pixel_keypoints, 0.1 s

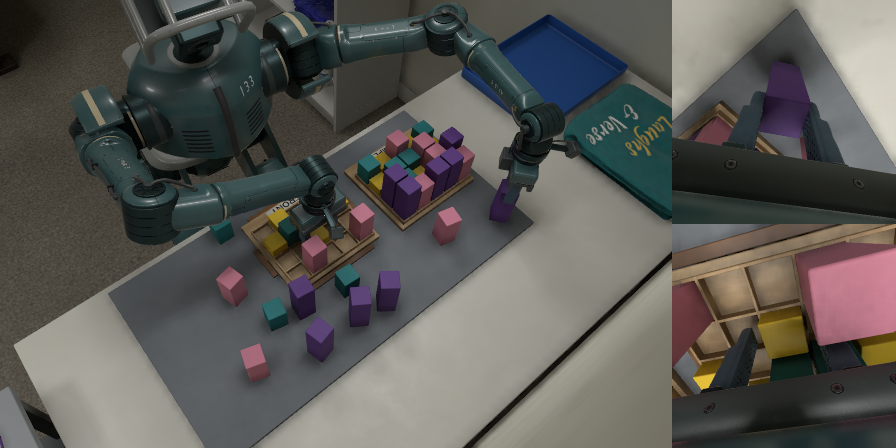R -37 22 1193, -1 53 85, -78 52 -34, 57. L 371 -73 1181, -1 53 85, -22 83 -52, 37. Base. Camera 1075, 1 -53 -85

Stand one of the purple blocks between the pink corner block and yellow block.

R481462490 L691379476673449480674422476 B500500500
